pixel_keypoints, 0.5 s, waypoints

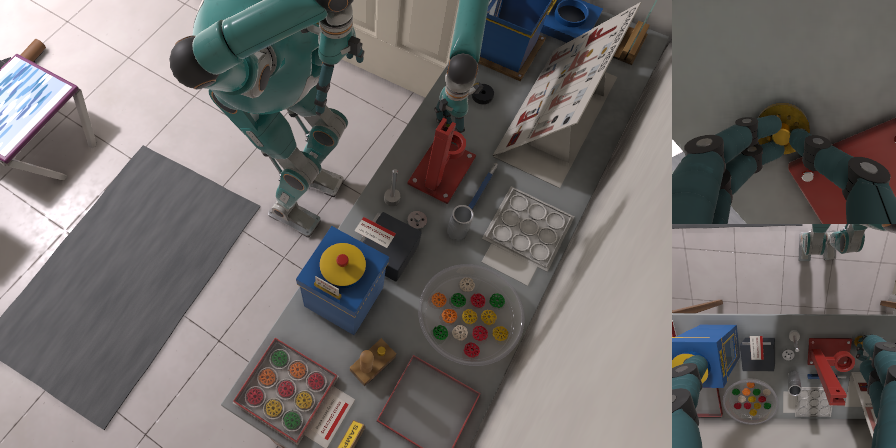R 4 -286 1243, 3 44 90, 47 -80 38, 126, tips 0 -75 146, 12 74 147, -12 74 147. L 305 -266 1697, 2 44 90, 48 79 -39, 4, tips 0 13 145, 12 -10 146, -12 -7 146. Base. Camera 1440, -2 -44 -90

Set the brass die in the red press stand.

R499221500 L619301483614346485610340484t500492497i500508497m500505498
